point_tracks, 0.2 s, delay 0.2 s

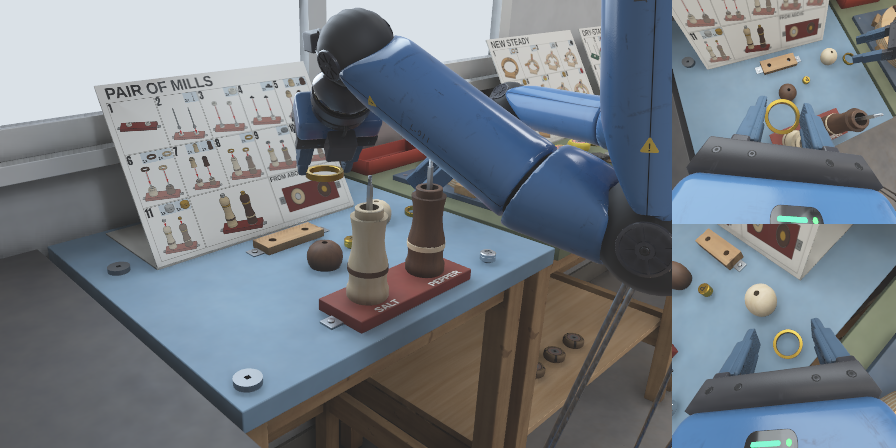R 154 -69 1185, -71 66 24, -4 -38 92, 73. L -15 -82 816, -15 40 90, 98 -8 20, 47. Base. Camera 422, 0 -93 -38
0: (465.6, 142.0, 1.155)
1: (421.1, 194.5, 1.142)
2: (413.4, 178.5, 1.227)
10: (338.1, 107.2, 0.707)
11: (348.7, 158.0, 0.822)
12: (297.8, 160.9, 0.809)
base: (0.000, 0.000, 0.000)

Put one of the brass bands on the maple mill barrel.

10: (380.9, 95.3, 0.684)
11: (382.4, 149.5, 0.798)
12: (338.2, 152.0, 0.787)
